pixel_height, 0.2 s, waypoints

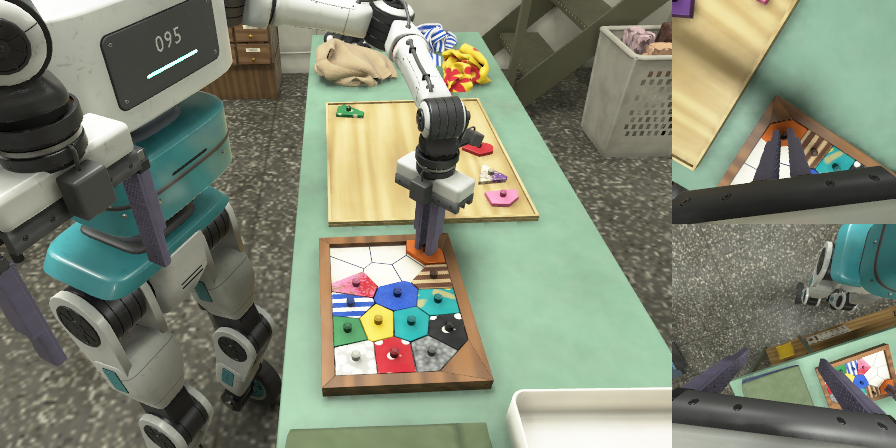R -229 377 347, 0 100 0, 46 0 89, 128. L 154 644 715, 0 100 0, 70 0 -72, 13. Base. Camera 687, -1 64 77, 100 2 0

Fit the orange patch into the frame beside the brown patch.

L426245039500500500487 B500500500
